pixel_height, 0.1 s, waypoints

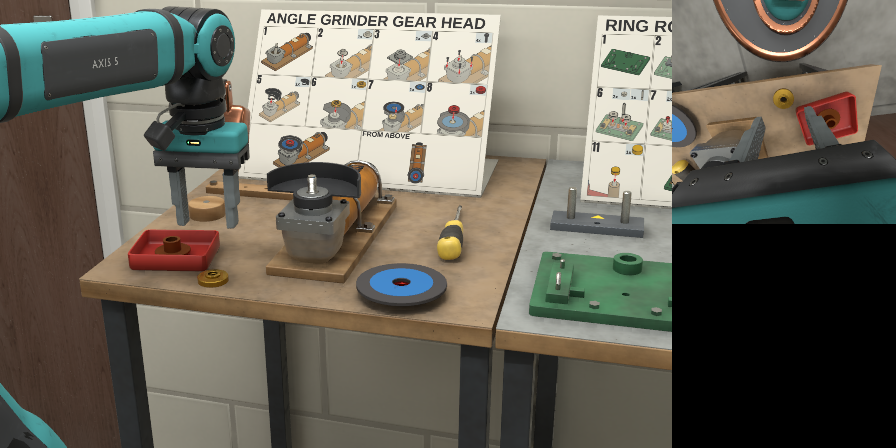R -179 440 1115, 0 100 0, -98 0 21, 56. Camera 532, -1 38 93, 100 3 0

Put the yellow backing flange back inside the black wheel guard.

R209242055499501501500
